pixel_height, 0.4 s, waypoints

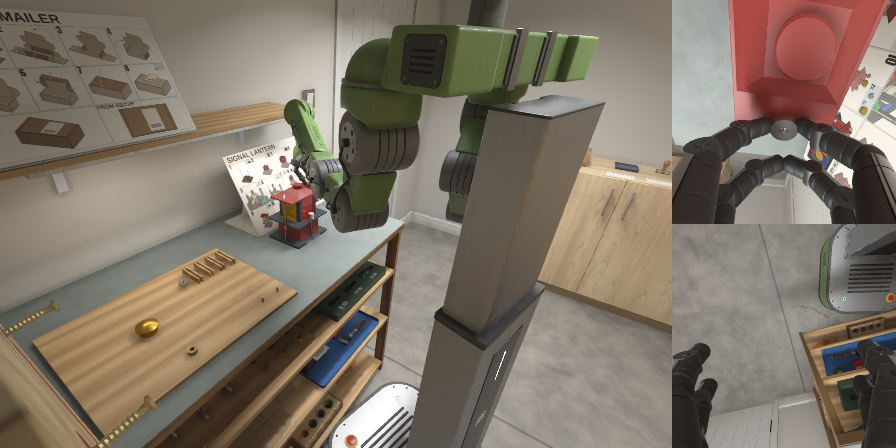R 525 546 1097, 0 100 0, -76 0 -65, 126, tips 18 -74 147, 18 74 147, -18 74 147, -18 -74 147. L -73 450 1155, 13 96 25, -89 0 46, 19, tips 19 17 146, 18 -18 146, -18 -6 142, -18 6 142. Base. Camera 635, 1 48 88, 100 -3 0

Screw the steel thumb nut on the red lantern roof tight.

R477215089500500500500i500500500m500500500 L312179186500513500485t499488496i501519492m500507497r500493497 B500500500
